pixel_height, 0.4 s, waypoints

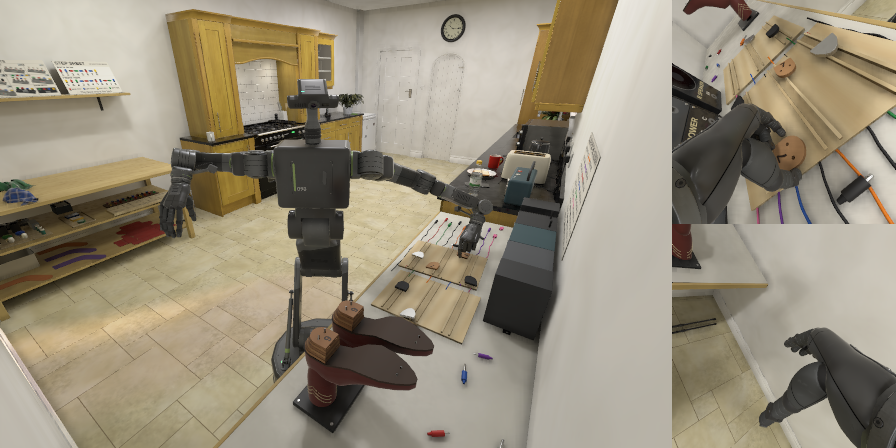R -500 452 918, 0 100 0, -3 0 -100, 96, tips 15 -12 123, 21 106 124, 4 106 125, -13 107 122, -28 104 102. L 590 753 1239, -1 100 0, 64 0 77, 36, tips 15 -12 124, 15 -81 125, 6 -44 74, -10 -40 65, -21 -39 59. Base. Camera 778, 0 44 90, 100 0 0

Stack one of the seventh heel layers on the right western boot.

R185225327500500500500 L462252021500500500501t500499500i500499500m500500501r500499501l500500501 B500500500
